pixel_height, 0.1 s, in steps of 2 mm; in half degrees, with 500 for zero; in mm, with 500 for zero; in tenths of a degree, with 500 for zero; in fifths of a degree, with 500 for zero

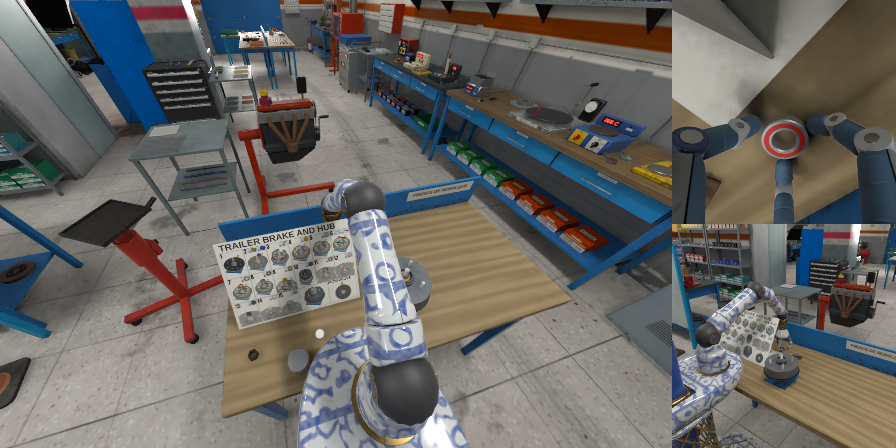R -15 780 613, 1 100 0, -51 0 86, 49, tips 0 -33 146, 28 16 147, -28 16 147. Base. Head -15 46. Camera 1616, 0 72 70, 100 0 0

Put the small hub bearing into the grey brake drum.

R331247418500500500492t500504500i496497500m504497500
